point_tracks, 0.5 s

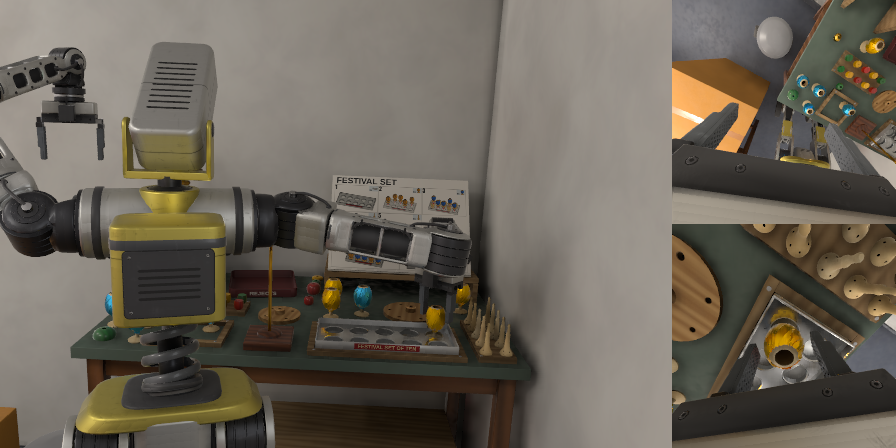R 246 219 1347, -2 98 21, 69 17 -71, 65. L -613 -162 1280, -4 98 20, 97 -2 26, 110. Base. Camera 547, 4 -98 -20
0: (438.4, 265.3, 1.322)
1: (421.5, 307.6, 1.377)
2: (449.7, 317.4, 1.317)
10: (68.6, 100.9, 1.255)
11: (101.7, 154.1, 1.296)
12: (40.9, 153.1, 1.263)
base: (0.000, 0.000, 0.000)

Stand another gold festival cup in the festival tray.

0: (446.8, 236.8, 1.377)
1: (434.8, 277.4, 1.441)
2: (460.3, 285.8, 1.376)
10: (68.5, 100.7, 1.255)
11: (101.6, 153.9, 1.296)
12: (40.8, 153.0, 1.263)
